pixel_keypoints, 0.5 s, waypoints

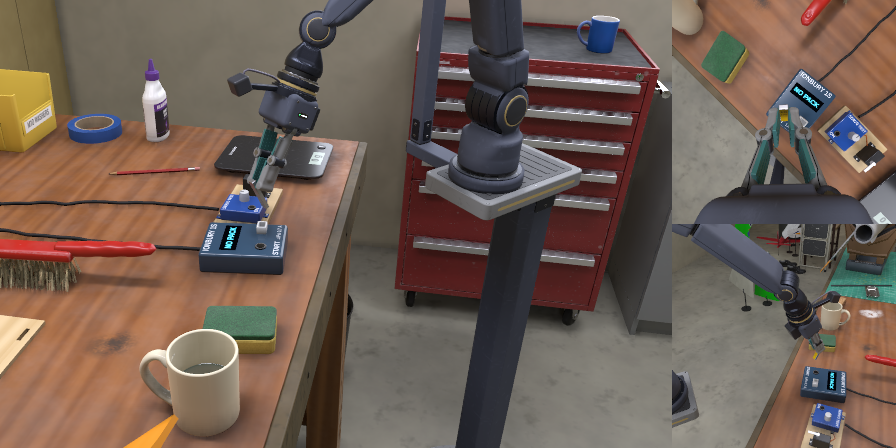R -109 -67 1019, -36 91 18, -63 -38 68, 10. Camera 604, 3 -87 -50

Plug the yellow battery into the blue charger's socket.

R481342532433435534429427531
